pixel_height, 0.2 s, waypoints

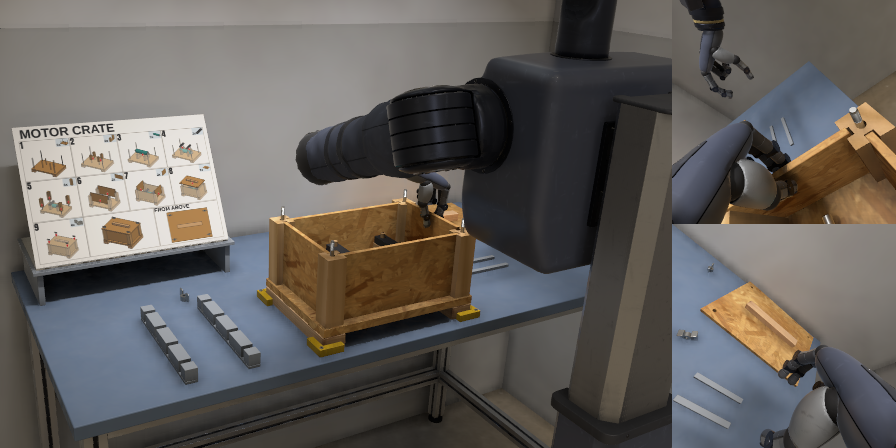R 452 538 1742, 0 100 0, -48 0 88, 63, tips 15 8 124, 24 85 125, 6 85 125, -10 40 66, -21 39 59. L 233 560 1552, 4 100 2, -85 4 -53, 5, tips 14 -37 125, 21 -56 126, 4 -57 127, -10 -40 66, -22 -39 60. Base. Camera 737, 2 35 94, 100 -4 0

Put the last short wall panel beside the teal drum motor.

R512187200500500500501t500500500i500500500m500499500r500500499l500500500 L430224167500500500495t500490497i500505498m500504498r500500500l500500500 B500500500
